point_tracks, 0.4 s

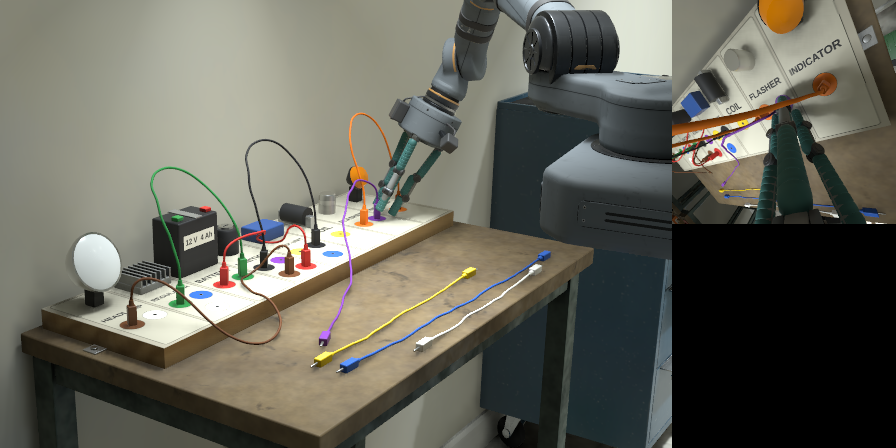R 90 -37 1929, -47 86 20, 35 -3 94, 24. Base. Camera 585, 1 -96 -29
0: (416.0, 145.3, 1.905)
1: (380.7, 203.1, 1.908)
2: (387.9, 202.8, 1.949)
base: (0.000, 0.000, 0.000)

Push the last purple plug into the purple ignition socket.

0: (418.1, 134.0, 1.899)
1: (382.9, 192.1, 1.903)
2: (390.1, 192.0, 1.944)
